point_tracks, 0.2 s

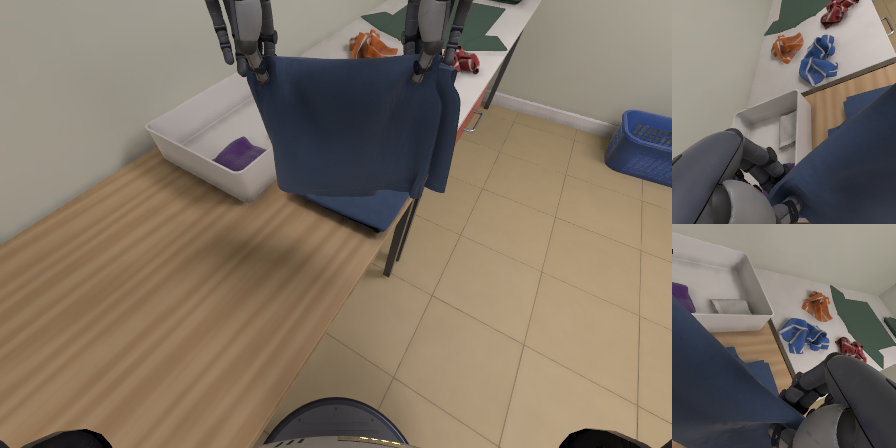R 105 -193 382, 1 61 80, -15 -79 60, 3, tips 17 44 121, 21 62 125, 4 62 125, -13 58 122, -27 58 109. L -97 -194 382, -1 60 80, -12 79 -60, 4, tips 19 -44 122, 22 -64 126, 4 -62 125, -13 -57 122, -27 -59 109. Base. Head 0 53. Camera 1390, 0 -61 -80
0: (443.3, -52.4, 0.287)
1: (419.6, 77.2, 0.375)
2: (414.1, 68.7, 0.389)
3: (0.017, 0.044, 0.121)
4: (0.021, 0.062, 0.125)
5: (0.004, 0.062, 0.125)
6: (-0.013, 0.058, 0.122)
7: (-0.027, 0.058, 0.109)
10: (234.7, -53.1, 0.286)
11: (256.7, 77.0, 0.375)
12: (261.7, 68.0, 0.389)
13: (0.019, -0.044, 0.122)
14: (0.022, -0.064, 0.126)
15: (0.004, -0.062, 0.125)
16: (-0.013, -0.057, 0.122)
17: (-0.027, -0.059, 0.109)
base: (0.000, 0.000, 0.000)
head: (-0.001, 0.920)

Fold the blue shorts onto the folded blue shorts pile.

0: (444.8, -53.1, 0.286)
1: (420.2, 76.5, 0.375)
2: (415.4, 68.9, 0.387)
3: (0.019, 0.064, 0.111)
4: (0.020, 0.045, 0.119)
5: (0.004, 0.055, 0.122)
6: (-0.013, 0.057, 0.122)
7: (-0.027, 0.059, 0.109)
10: (235.8, -52.8, 0.285)
11: (257.9, 76.7, 0.375)
12: (262.1, 69.1, 0.387)
13: (0.019, -0.065, 0.111)
14: (0.020, -0.045, 0.120)
15: (0.005, -0.055, 0.122)
16: (-0.012, -0.057, 0.122)
base: (0.000, 0.000, -0.117)
head: (-0.001, 0.922)
